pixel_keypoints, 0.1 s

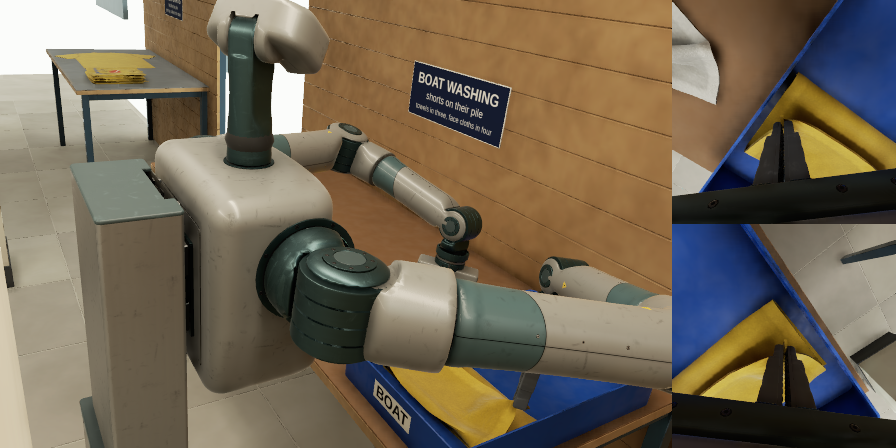R 349 333 1131, -20 92 33, -26 28 -93, 4. L 209 239 1330, -19 92 33, 95 26 -18, 3. Base. Camera 1611, 8 -91 -40

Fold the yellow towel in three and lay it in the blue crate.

R702680502682757499683765504 L607587501596661502589658501 B500500500
